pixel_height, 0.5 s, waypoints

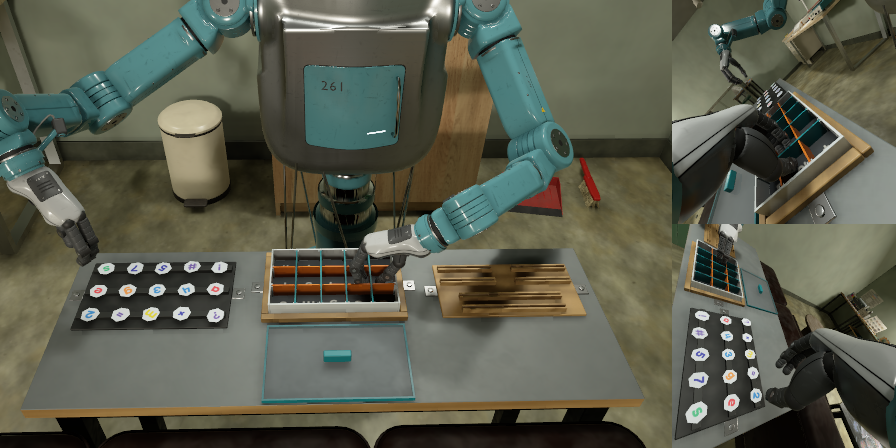R -398 646 677, 0 100 0, 73 0 -69, 33, tips 15 23 125, 24 70 125, 7 70 125. L 75 764 730, -21 98 0, 98 21 -1, 13, tips 14 -34 123, 21 -62 125, 5 -61 126. Base. Camera 784, 1 66 75, 100 -1 0

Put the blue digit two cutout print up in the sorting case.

R077252129500512500499t500500500i500500501m500500500 L372273031500500500499t499500501i500501500m499500499 B500500500
